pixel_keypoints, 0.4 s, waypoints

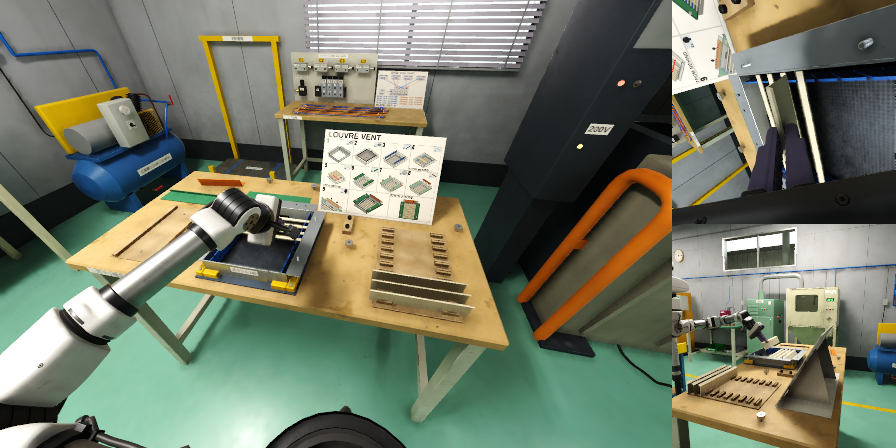R -154 3 656, 11 12 99, -16 98 -10, 5. Base. Head 0 39. Camera 551, 0 -78 -63

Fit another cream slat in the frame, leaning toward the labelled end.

R423500522442502518440511519 B500500500
